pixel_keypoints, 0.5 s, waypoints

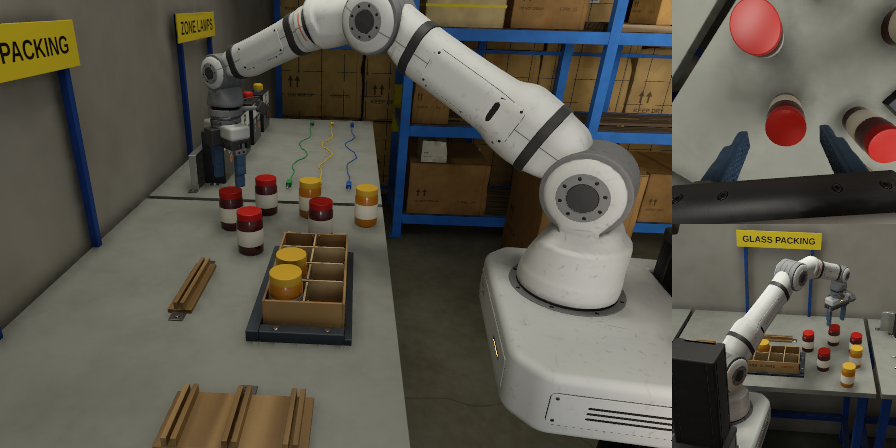R -236 -105 1097, -3 91 41, 68 32 -66, 76. Base. Camera 479, 2 -91 -41

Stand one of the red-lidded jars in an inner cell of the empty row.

R391368510383439510406456510 B500500500
